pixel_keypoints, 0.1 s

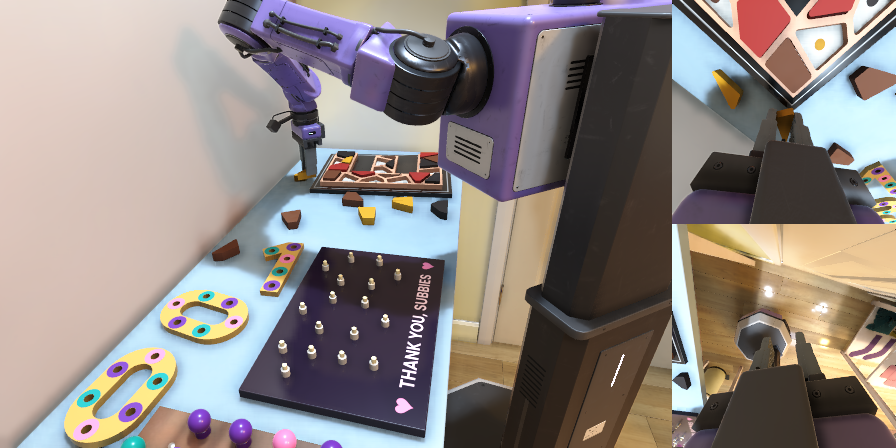R 575 -272 1097, 6 87 49, 99 -13 11, 33. L -70 -148 1108, 6 87 49, 39 43 -81, 23. Base. Camera 473, -6 -87 -49

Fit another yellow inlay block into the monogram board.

R727273501708346501726343501 L497332530500398537499396521 B500500500
